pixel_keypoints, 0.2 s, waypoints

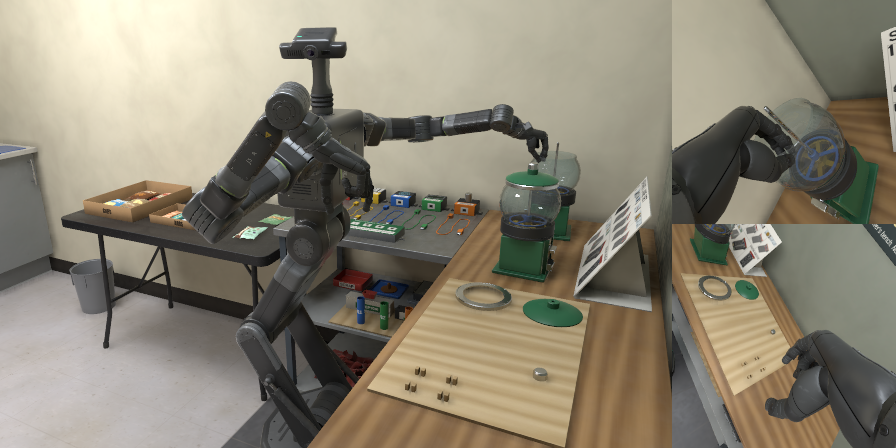R 24 -34 1035, 2 94 34, 99 -6 10, 36, tips 15 12 125, 15 81 126, 6 44 74, -10 41 66, -21 39 60. L 711 -229 1886, 33 84 42, -87 45 -21, 0, tips 16 -40 124, 23 -53 126, 6 -53 124, -10 -43 56, -22 -42 51. Base. Camera 718, -2 -94 -33

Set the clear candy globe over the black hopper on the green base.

R510379500498473500525471500t501499500m500500500r500500500l500500500 L695356501699405501704401501t509465480i495523488m498522484r500500500l500500500 B500500500
